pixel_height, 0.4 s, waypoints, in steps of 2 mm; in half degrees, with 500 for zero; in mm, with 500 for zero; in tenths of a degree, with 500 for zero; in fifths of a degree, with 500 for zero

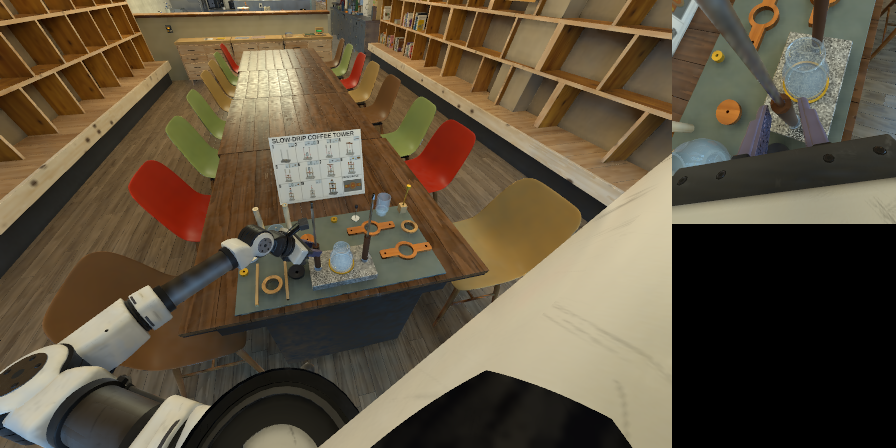R -70 588 455, 53 72 45, 64 0 -77, 33. Base. Head -32 46. Camera 1463, 0 72 69, 100 0 0

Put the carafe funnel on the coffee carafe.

R295247447497492503540 B500500500
